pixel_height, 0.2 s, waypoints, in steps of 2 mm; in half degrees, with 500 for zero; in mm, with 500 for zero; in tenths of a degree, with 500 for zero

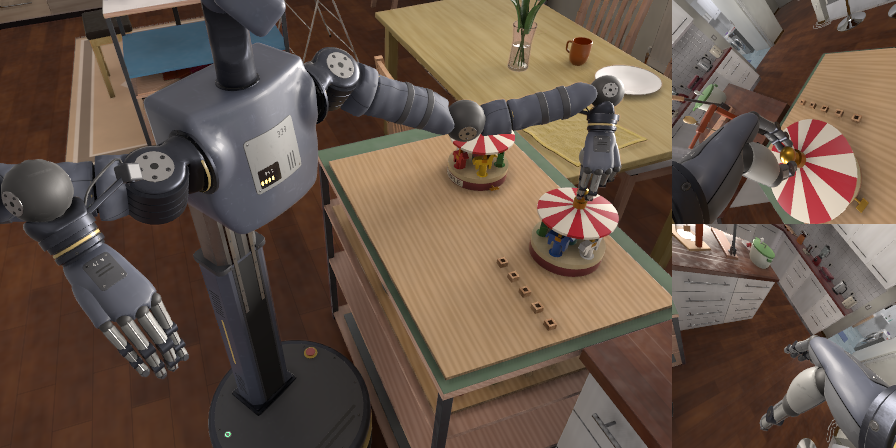R -272 574 441, 0 100 0, 76 0 -65, 96, tips 15 -12 123, 21 106 124, 4 106 125, -13 107 122, -28 104 102. L 530 829 1005, 1 100 0, 21 0 98, 21, tips 16 -28 124, 24 -63 126, 7 -65 125, -10 -43 56, -22 -42 51. Base. Camera 1903, -4 67 74, 100 5 0

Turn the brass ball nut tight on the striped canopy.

R150332665 L583189537500481501501t500501500i500499500m500499500r500500500l500500500 B500500500
